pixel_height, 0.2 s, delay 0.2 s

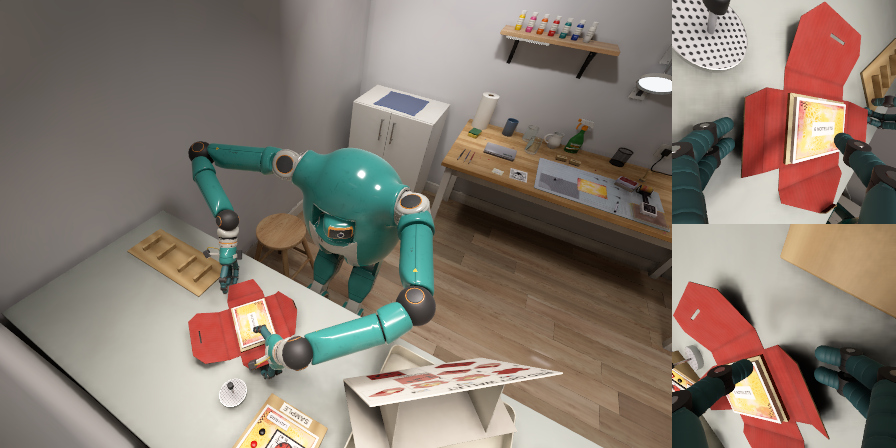R -307 942 661, 1 84 -54, -1 54 84, 59, tips 0 -39 137, 12 37 138, -12 37 138. L -150 918 430, -48 79 38, -35 -57 74, 103, tips 0 61 145, 12 -59 146, -12 -59 146. Base. Camera 981, 5 68 73, 100 -7 0

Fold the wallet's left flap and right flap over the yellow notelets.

R230292036500502500501t500500500i500500500m500500500 L259342060500501500501t500501500i500500500m500501500
